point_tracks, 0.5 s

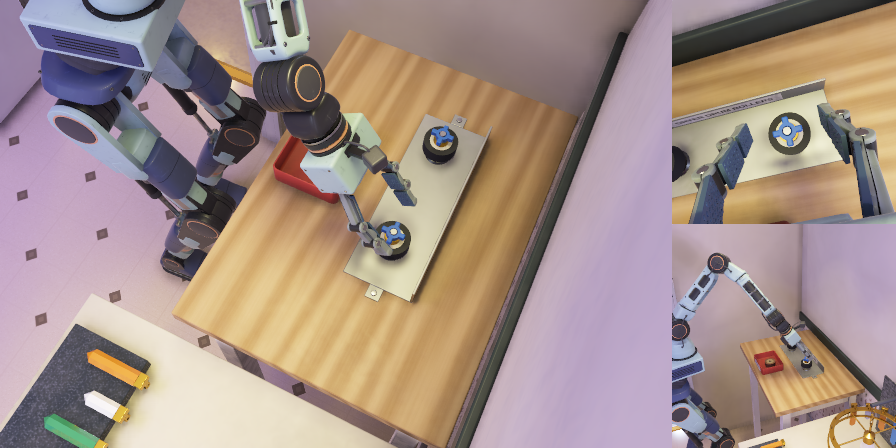R 84 -5 986, 51 59 63, -44 80 -40, 80. Camera 985, 0 -44 -90
0: (352.1, 167.7, 0.910)
1: (404.9, 193.1, 1.005)
2: (377.6, 246.8, 0.966)

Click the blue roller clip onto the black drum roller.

0: (307.4, 119.9, 0.857)
1: (367.5, 151.4, 0.953)
2: (337.1, 206.5, 0.913)
